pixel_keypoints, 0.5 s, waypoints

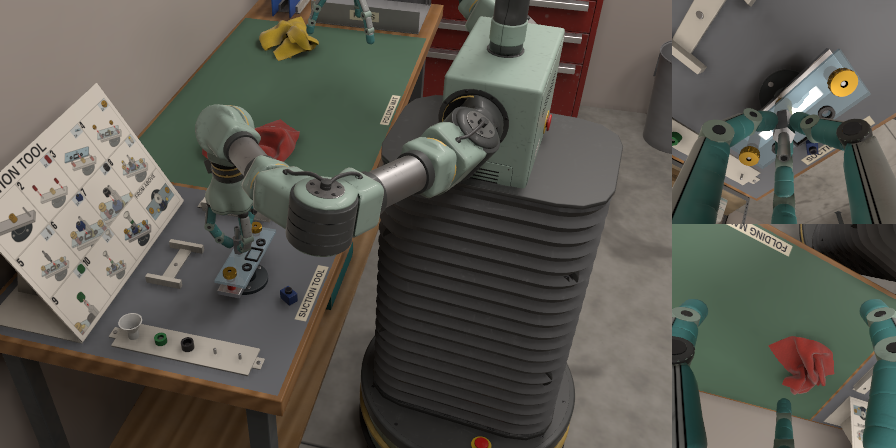R 24 -446 1717, 0 78 62, -36 58 -73, 142, tips 0 -82 147, 71 41 147, -71 41 147. L -178 31 1386, 1 78 63, 49 -55 67, 14, tips 0 15 145, 13 -7 145, -13 -7 146. Base. Camera 1784, 0 -78 -63

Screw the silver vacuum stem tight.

R510134500 L396444500407523492396524509t500493496i489504495m513506493 B501499500
